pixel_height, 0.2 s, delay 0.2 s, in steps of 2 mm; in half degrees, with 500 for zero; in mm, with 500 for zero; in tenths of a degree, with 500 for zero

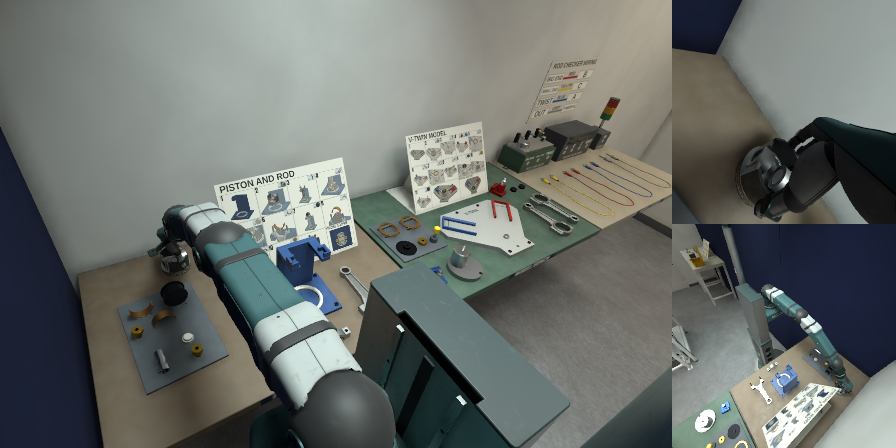R -390 810 837, 8 99 8, -68 0 73, 50, tips 15 1 125, 15 88 126, 6 45 63. Base. Camera 856, 6 61 79, 99 -10 0

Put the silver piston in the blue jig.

R175254023488528517485t501526499i502475498m500500500 B500500500
